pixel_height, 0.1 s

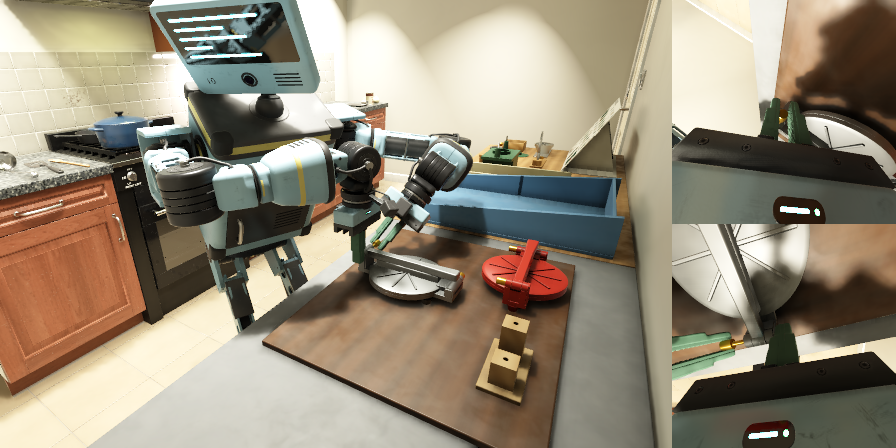R 37 387 732, 0 100 0, -58 0 -82, 0. L 88 390 804, -63 73 -24, 73 45 -52, 13. Base. Camera 452, -1 39 92, 100 3 0

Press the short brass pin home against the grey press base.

R358256065500500500500 L376243062500500500487 B500500500
